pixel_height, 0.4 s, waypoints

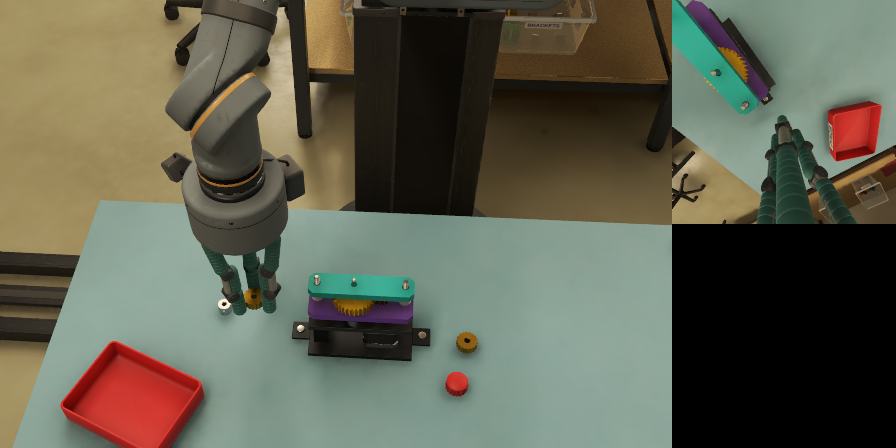R -112 776 558, 1 100 1, 6 1 -100, 23. Base. Camera 857, -2 76 65, 100 2 0

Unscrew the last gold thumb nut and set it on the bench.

R255326018500536500495
